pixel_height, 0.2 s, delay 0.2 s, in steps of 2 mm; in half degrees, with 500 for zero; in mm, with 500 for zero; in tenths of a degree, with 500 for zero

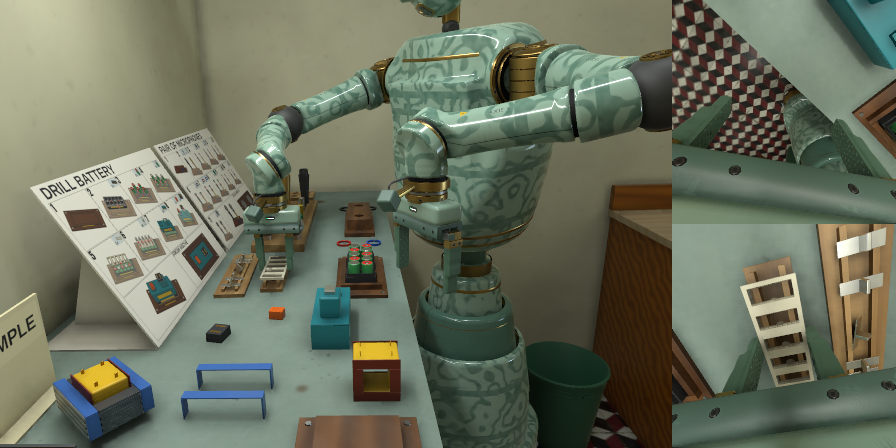R -139 366 948, 0 100 1, -100 0 3, 47. L 131 297 713, 0 100 0, -47 0 88, 110. Base. Camera 1198, -1 29 96, 100 3 0

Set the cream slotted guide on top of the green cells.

R274253427500501501490 L424271450 B500500500
